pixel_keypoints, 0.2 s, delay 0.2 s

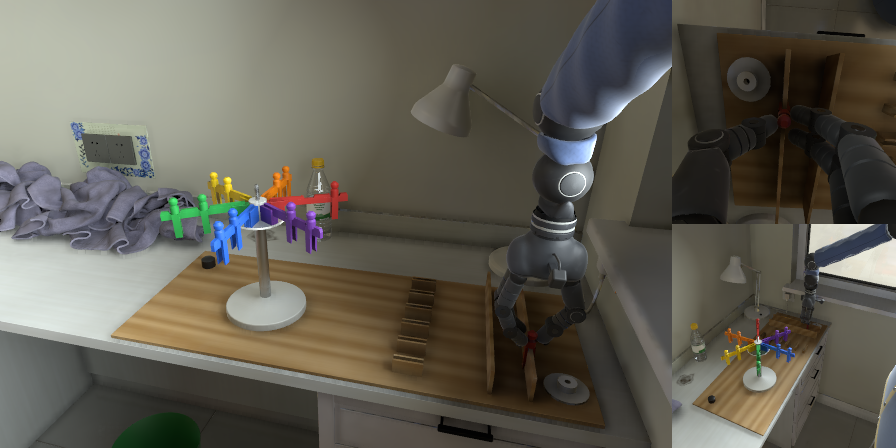R 317 173 767, 1 91 41, -96 -10 24, 12, tips 0 -19 176, 15 17 178, -15 16 178. Base. Camera 558, -1 -91 -41

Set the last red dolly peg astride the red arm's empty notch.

R706561500701659501685655498t500504499i500496500m500495500 B500500500
